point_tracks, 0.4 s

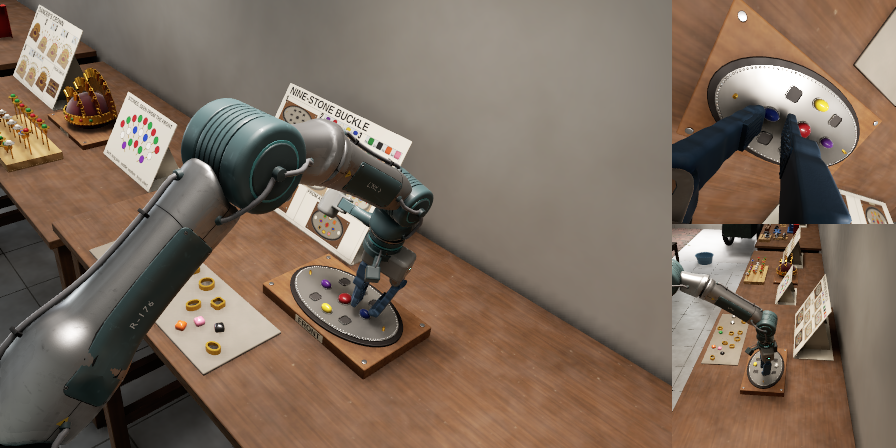R 47 143 1120, -25 75 61, -82 -50 29, 25. Base. Camera 785, 7 -84 -54
0: (378.5, 252.7, 1.047)
1: (369.6, 305.2, 1.113)
2: (349.8, 292.2, 1.126)
base: (0.000, 0.000, 0.000)

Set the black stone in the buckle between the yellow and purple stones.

0: (328.0, 240.3, 1.024)
1: (322.0, 294.7, 1.090)
2: (302.2, 281.6, 1.103)
